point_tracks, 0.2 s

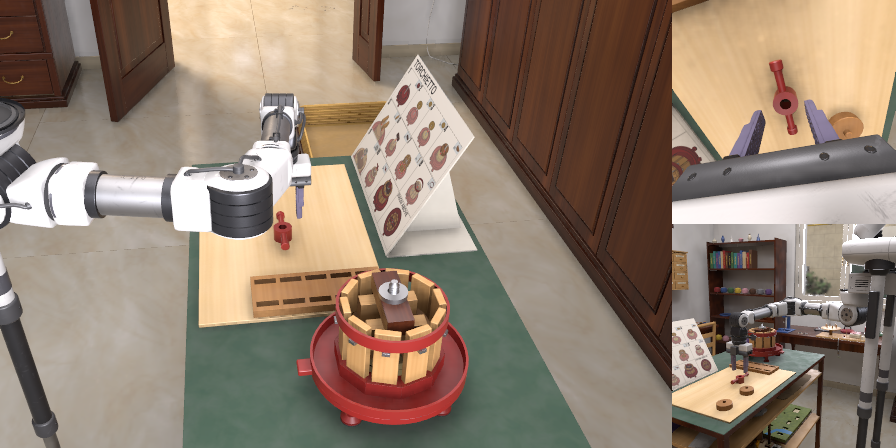R -107 -23 1432, -1 83 56, -99 7 -13, 53. Base. Camera 858, 2 -83 -56
0: (280.3, 159.4, 1.365)
1: (300.1, 210.2, 1.437)
2: (264.1, 212.8, 1.427)
base: (0.000, 0.000, 0.000)

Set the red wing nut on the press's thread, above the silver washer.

0: (280.4, 160.4, 1.369)
1: (299.9, 210.7, 1.442)
2: (263.9, 213.3, 1.432)
